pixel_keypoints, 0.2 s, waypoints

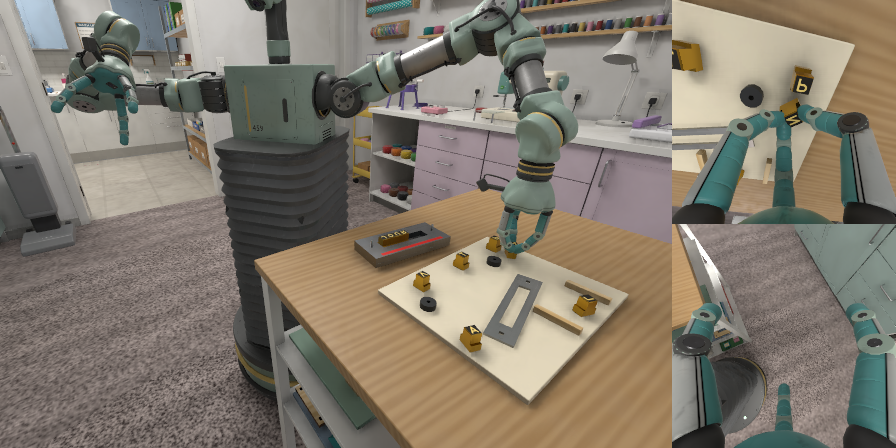R -501 -229 711, 9 95 -29, -92 19 34, 142, tips 0 -82 147, 71 41 147, -71 41 147. L 376 46 685, 1 90 43, 23 -42 88, 9, tips 0 26 146, 6 -2 145, -4 -2 147. Base. Camera 1166, -1 -90 -43

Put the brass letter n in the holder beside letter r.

R277276500 L692426480675503488678516475t500480491i476513481m527516477 B500500500
